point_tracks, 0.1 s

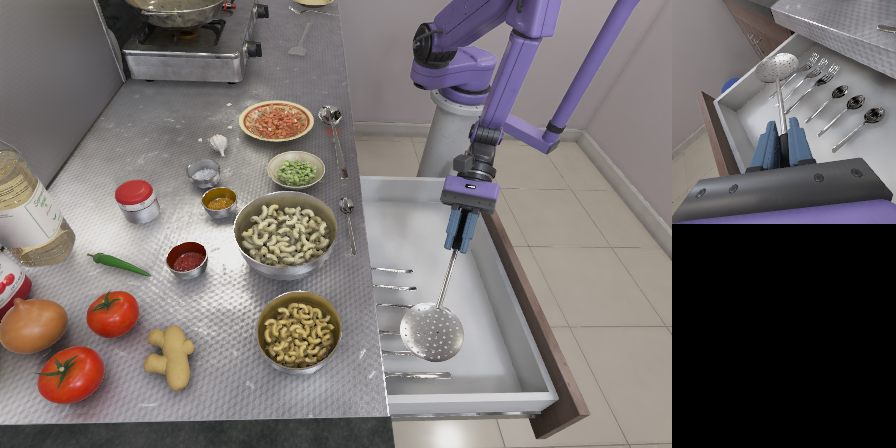R 225 39 693, -27 96 -3, -89 -23 40, 17. Camera 669, 6 -68 -73
0: (471.9, 182.3, 0.697)
1: (465.8, 246.6, 0.686)
2: (445.6, 241.6, 0.700)

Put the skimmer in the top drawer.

0: (476.2, 185.5, 0.721)
1: (455.9, 244.1, 0.721)
2: (446.0, 240.1, 0.730)
